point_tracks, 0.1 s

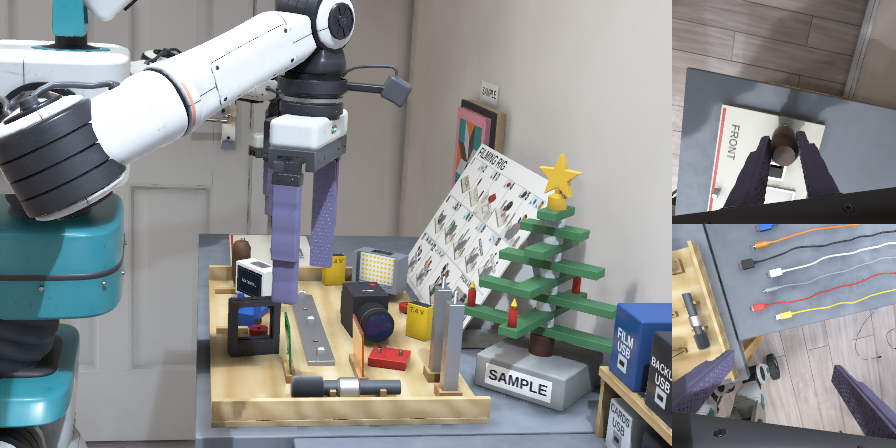R -33 50 987, -5 97 24, -24 22 -95, 128. L -125 -33 2061, -5 97 24, 89 -7 46, 33. Base. Camera 535, 5 -97 -24
0: (308.3, 157.4, 0.958)
1: (321.3, 253.5, 1.057)
2: (282.4, 291.2, 0.917)
10: (279.3, 153.5, 2.033)
11: (288.5, 207.3, 2.073)
12: (266.2, 208.7, 2.049)
base: (0.000, 0.000, 0.000)

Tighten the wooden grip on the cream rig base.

0: (308.3, 157.1, 0.958)
1: (321.3, 253.2, 1.056)
2: (282.4, 291.0, 0.916)
10: (279.4, 153.6, 2.031)
11: (286.9, 208.6, 2.060)
12: (268.1, 207.7, 2.059)
